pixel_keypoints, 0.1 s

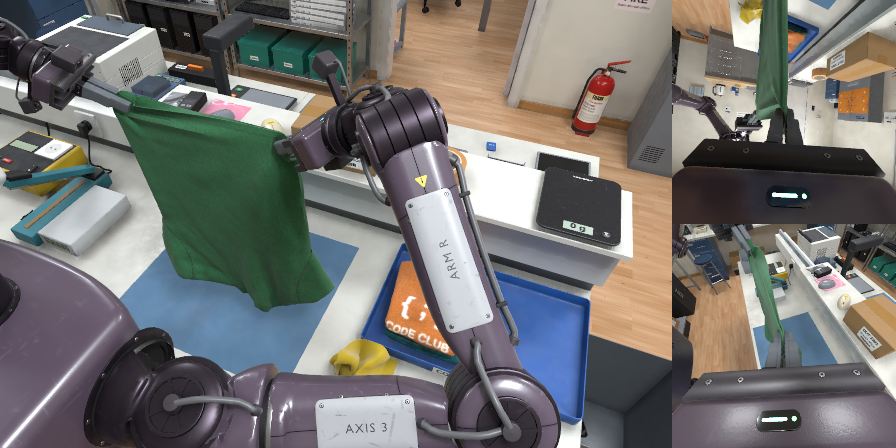R -75 -119 696, -66 0 75, 62 -56 54, 3. L -360 -205 784, 88 38 28, 9 -71 70, 3. Base. Camera 975, -1 -70 -72

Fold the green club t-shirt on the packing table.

R504363500444386497456373501 L215266501292310502285323498 B500500500
